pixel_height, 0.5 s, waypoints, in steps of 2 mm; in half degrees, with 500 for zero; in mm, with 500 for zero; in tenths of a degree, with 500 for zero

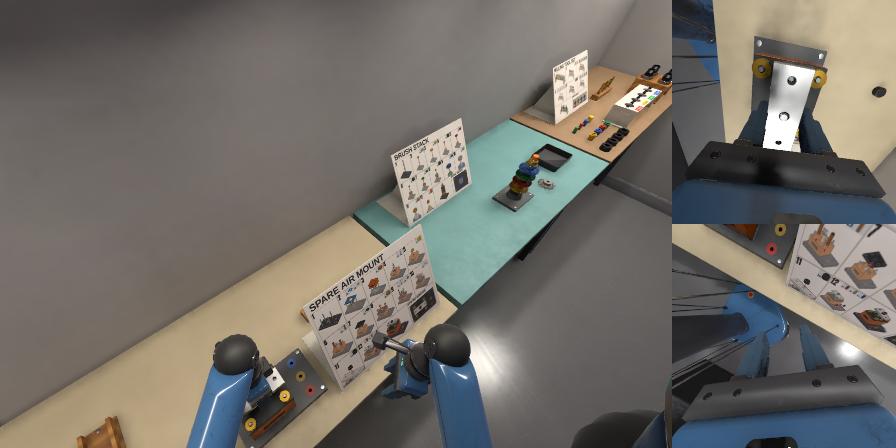R 121 752 208, -31 95 2, 20 5 98, 44. L -181 803 200, -1 100 -1, -63 0 78, 44. Base. Camera 1765, 0 74 67, 100 0 0

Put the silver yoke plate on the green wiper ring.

R389380506 L257391479500500500512
